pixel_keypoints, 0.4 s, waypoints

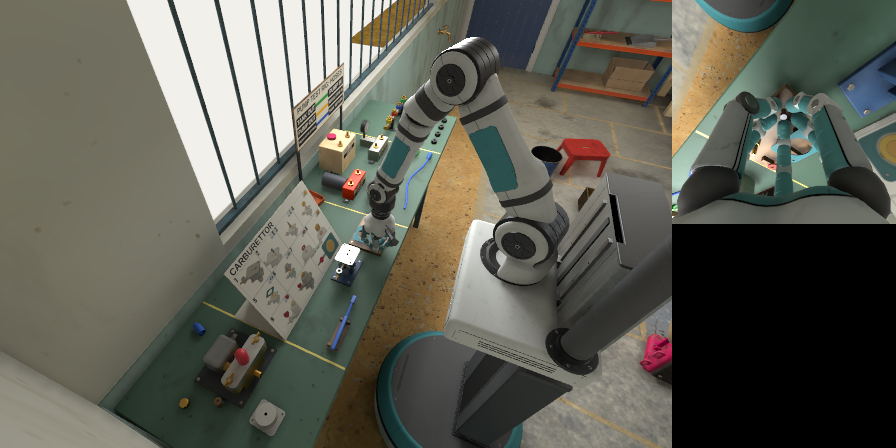R 142 70 1173, 2 69 73, -84 -39 39, 19, tips 0 -17 147, 16 -5 147, 10 14 146, -10 14 147, -16 -5 147. Base. Camera 935, -1 -68 -73

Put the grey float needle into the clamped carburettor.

R543493500543531502537526498t500508500i492503500m496494500r504494500l508503500
